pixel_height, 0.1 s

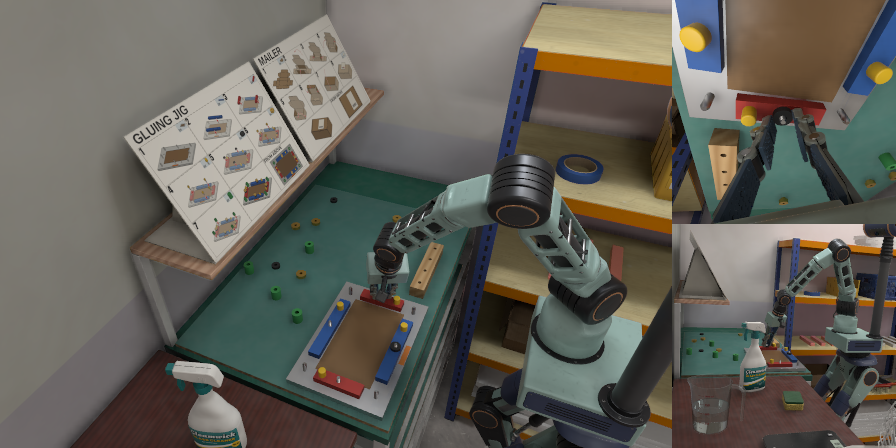R 99 941 906, -2 93 37, -100 -1 -3, 25. Base. Camera 1010, -2 62 79, 100 3 0

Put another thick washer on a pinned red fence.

R381291068500499500511 B500500500
